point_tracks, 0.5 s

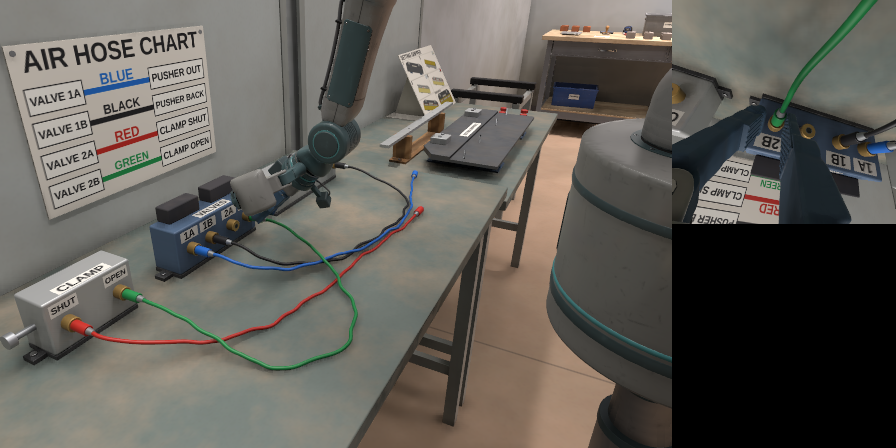R -157 -21 1027, -62 52 58, -43 39 -81, 24. Base. Camera 1346, 0 -90 -44
0: (291.7, 178.9, 0.957)
1: (263.8, 208.5, 1.045)
2: (251.9, 216.6, 1.009)
base: (0.000, 0.000, 0.000)

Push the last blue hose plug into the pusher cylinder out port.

0: (326.9, 152.0, 0.960)
1: (301.6, 182.3, 1.057)
2: (287.6, 188.0, 1.025)
